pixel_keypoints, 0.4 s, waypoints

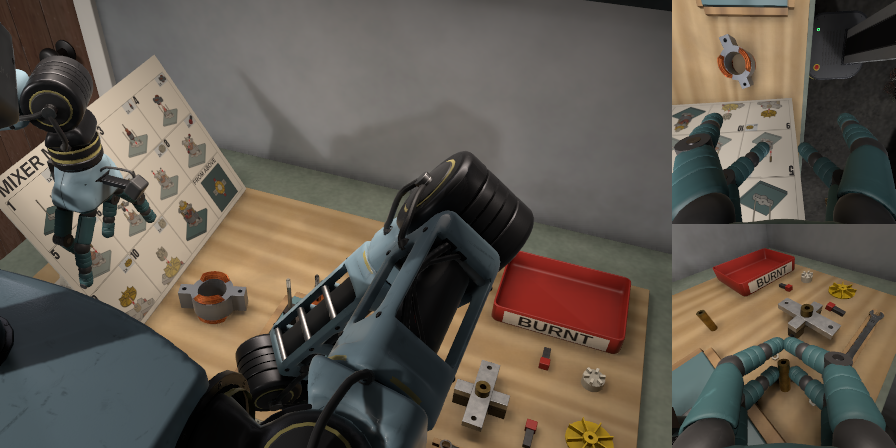R 98 213 868, 80 20 57, 35 62 -70, 0, tips 18 -7 130, 19 7 130, -19 13 131, -19 -13 131. L -306 25 870, 2 77 63, -39 59 -71, 112, tips 19 64 132, 19 -71 129, -19 -24 131, -19 24 131. Base. Camera 780, -1 -77 -64

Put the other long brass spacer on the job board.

R495732498563732499569749499t500502499i500497499m500494498r500506498 L247416500238574500301484500t500500500i500500500m500500501r500500500 B500500500
